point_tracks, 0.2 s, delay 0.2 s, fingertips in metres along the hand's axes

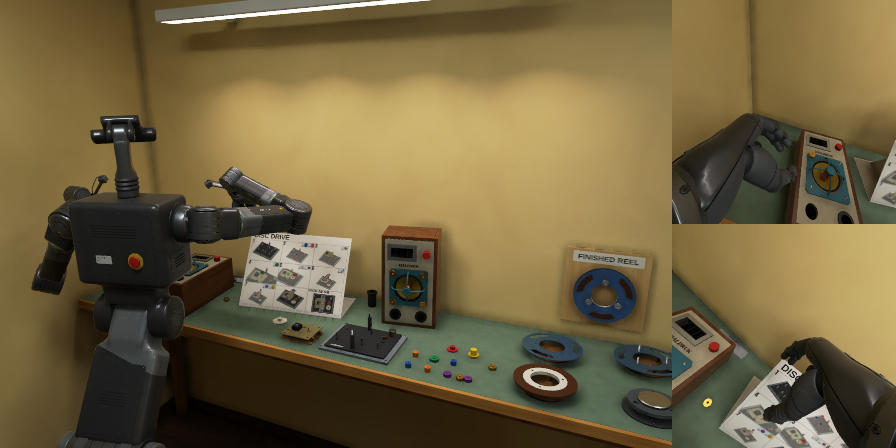R -365 -6 2008, -1 95 31, 21 -30 93, 78, tips 15 0 125, 24 94 126, 6 92 125, -10 40 66, -21 39 59. L -782 -12 1993, 72 64 27, 13 26 -96, 28, tips 15 -25 124, 24 -69 125, 7 -69 125, -10 -40 66, -21 -39 60. Base. Camera 836, -2 -96 -26
0: (239.3, 191.4, 1.970)
1: (235.8, 225.3, 1.962)
2: (245.5, 217.7, 2.054)
3 thumb: (0.015, 0.000, 0.125)
4 index: (0.024, 0.094, 0.126)
5 middle: (0.006, 0.092, 0.125)
6 ring: (-0.010, 0.040, 0.066)
7 little: (-0.021, 0.039, 0.059)
10: (105.2, 199.3, 1.960)
11: (129.8, 221.4, 1.969)
12: (132.9, 218.2, 2.016)
13 thumb: (0.015, -0.025, 0.124)
14 index: (0.024, -0.069, 0.125)
15 middle: (0.007, -0.069, 0.125)
16 ring: (-0.010, -0.040, 0.066)
17 little: (-0.021, -0.039, 0.060)
base: (0.000, 0.000, 0.000)

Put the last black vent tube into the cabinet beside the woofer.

0: (262.1, 191.8, 1.938)
1: (261.8, 226.2, 1.931)
2: (268.7, 218.8, 2.017)
3 thumb: (0.015, 0.004, 0.124)
4 index: (0.024, 0.092, 0.126)
5 middle: (0.006, 0.090, 0.125)
10: (105.3, 199.2, 1.960)
11: (129.9, 221.3, 1.969)
12: (133.0, 218.1, 2.015)
16 ring: (-0.010, -0.041, 0.066)
